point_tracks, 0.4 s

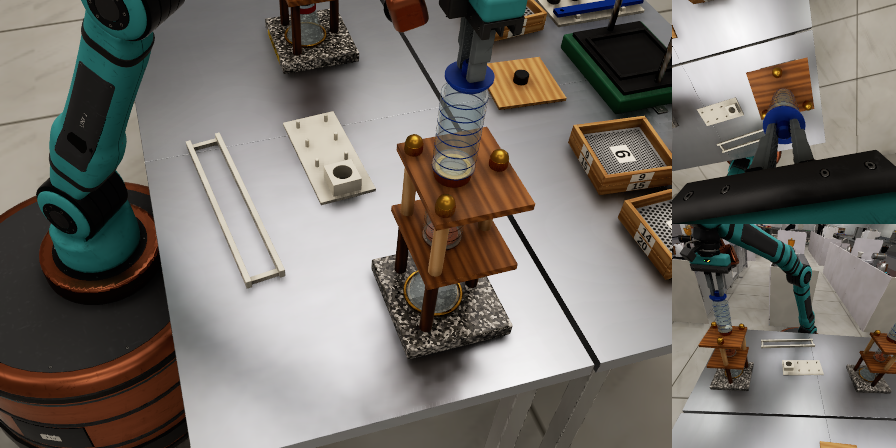R 160 -188 874, 0 67 75, 27 72 -64, 18. Base. Camera 1008, 0 -67 -75
0: (486.1, -30.6, 0.785)
1: (464.4, 53.9, 0.887)
2: (477.1, 72.9, 0.862)
base: (0.000, 0.000, 0.000)

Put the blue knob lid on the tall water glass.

0: (483.6, -24.9, 0.791)
1: (464.0, 60.8, 0.889)
2: (473.4, 75.0, 0.871)
